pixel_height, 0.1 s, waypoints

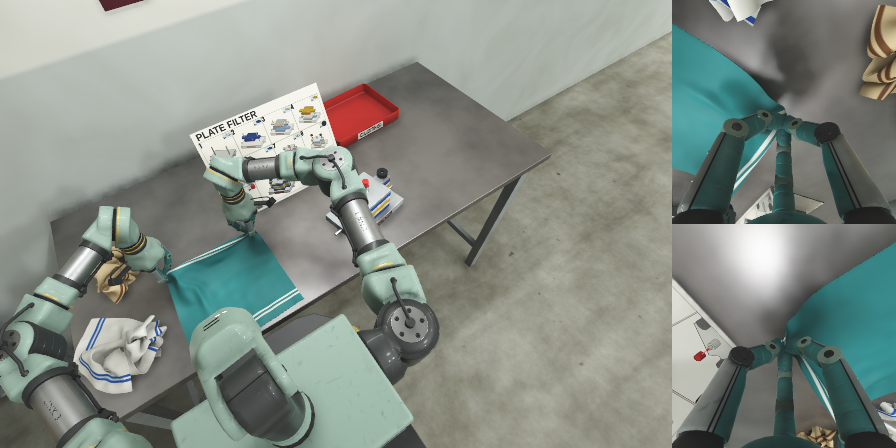R -300 842 577, 0 100 0, -46 0 -89, 1, tips 0 -6 147, 7 6 146, -8 6 146. L -519 843 435, 0 100 0, -100 0 -5, 0, tips 0 5 146, 9 -1 143, -6 -3 145. Base. Camera 913, -4 82 57, 100 5 0

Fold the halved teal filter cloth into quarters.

R244220070500499500543t500533475i464477464m536478464 L159264070499501500538t500472478i469514472m533519466 B501500500
